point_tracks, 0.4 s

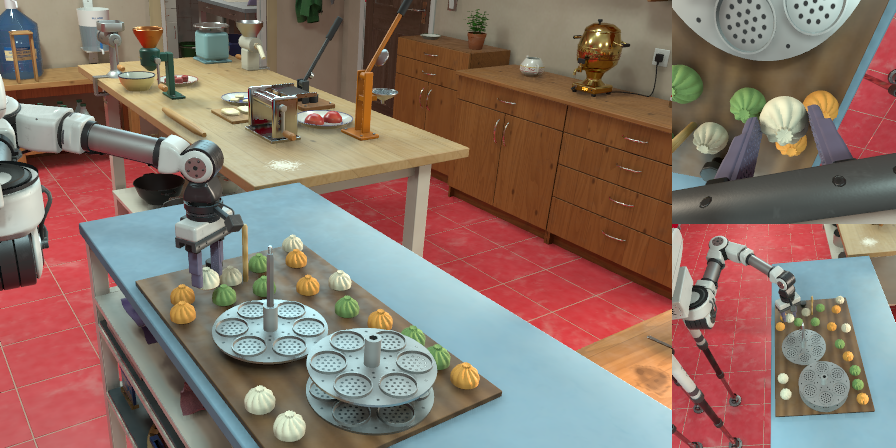R -242 95 1287, -3 92 40, -48 34 -81, 47. Base. Camera 706, 4 -92 -40
0: (203.3, 215.0, 1.239)
1: (217.2, 266.8, 1.314)
2: (194.7, 281.0, 1.260)
base: (0.000, 0.000, 0.000)

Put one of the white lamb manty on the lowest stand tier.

0: (225.2, 232.0, 1.162)
1: (237.8, 287.0, 1.234)
2: (216.1, 301.7, 1.183)
